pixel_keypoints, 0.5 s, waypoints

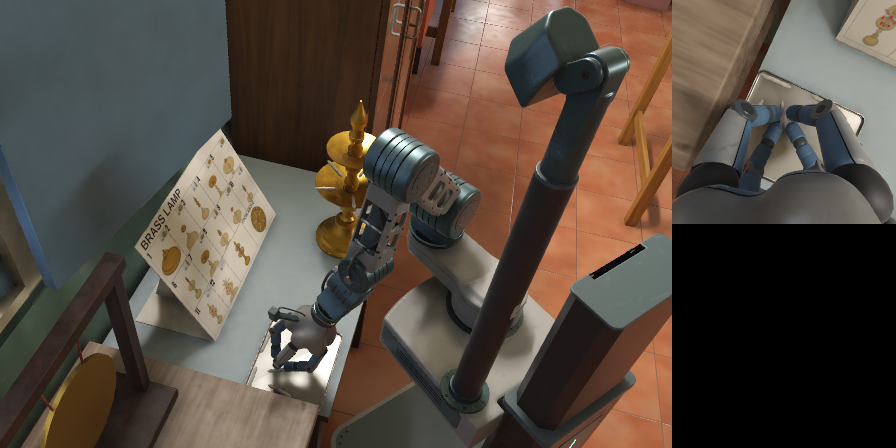R -110 283 1346, -53 64 56, 47 -33 82, 14, tips 0 -17 158, 17 0 158, 0 17 158, -17 0 157. Base. Camera 1217, 7 -69 -72

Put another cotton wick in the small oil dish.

R479665512445717510455702513t500500500i500500500m500500500r500500500 B500500500
